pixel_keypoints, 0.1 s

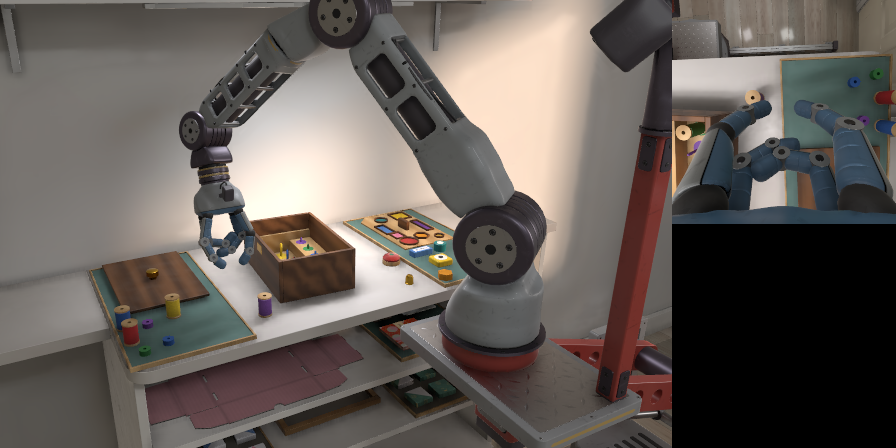R -207 68 1193, 17 98 3, -88 17 -44, 24, tips 18 -21 148, 18 19 146, -18 -20 97, -18 9 126. Base. Camera 601, 0 -94 -35

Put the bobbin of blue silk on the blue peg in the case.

R360477470380570464352575467t500500500i500500500m500498500r500505496
